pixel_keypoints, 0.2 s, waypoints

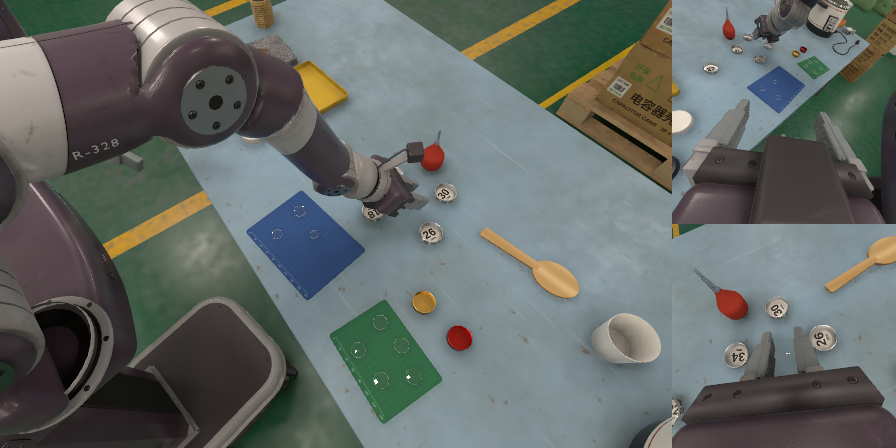R 151 -55 673, 69 11 71, 37 80 -48, 29. L -304 -138 591, 86 48 18, -31 76 -57, 94. Camera 627, -5 -50 -87

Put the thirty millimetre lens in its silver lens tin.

R561425522591429516603454521 L249317501
